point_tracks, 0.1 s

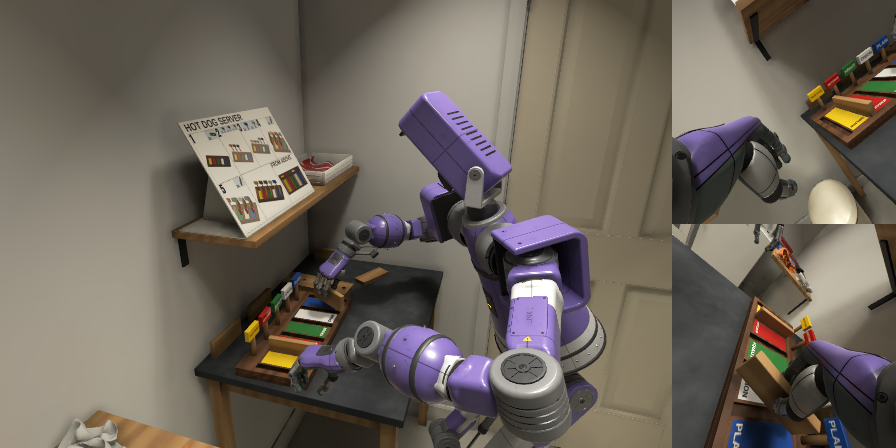R -25 225 1400, -21 86 46, -66 22 -72, 11, tips 15 33 124, 21 60 125, 4 58 126, -13 56 122. L -50 352 935, -22 87 43, 89 36 -29, 25, tips 15 -27 124, 21 -67 125, 4 -67 126, -13 -67 122. Base. Camera 792, -2 -94 -34
0: (335.0, 261.5, 1.346)
1: (330.4, 290.0, 1.411)
2: (324.1, 293.2, 1.389)
3: (0.015, 0.033, 0.124)
4: (0.021, 0.060, 0.125)
5: (0.004, 0.058, 0.126)
6: (-0.013, 0.056, 0.122)
10: (323.3, 342.6, 0.883)
11: (321.0, 388.7, 0.928)
12: (303.2, 379.1, 0.941)
13: (0.015, -0.027, 0.124)
14: (0.021, -0.067, 0.125)
15: (0.004, -0.067, 0.126)
16: (-0.013, -0.067, 0.122)
base: (0.000, 0.000, 0.000)

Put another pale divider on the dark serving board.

0: (332.0, 264.4, 1.327)
1: (325.8, 294.3, 1.387)
2: (322.1, 296.6, 1.371)
3: (0.012, 0.051, 0.118)
4: (0.020, 0.050, 0.121)
5: (0.004, 0.054, 0.123)
6: (-0.012, 0.053, 0.121)
10: (323.2, 342.9, 0.883)
11: (321.1, 389.0, 0.929)
12: (303.1, 379.3, 0.941)
14: (0.021, -0.066, 0.125)
15: (0.004, -0.066, 0.125)
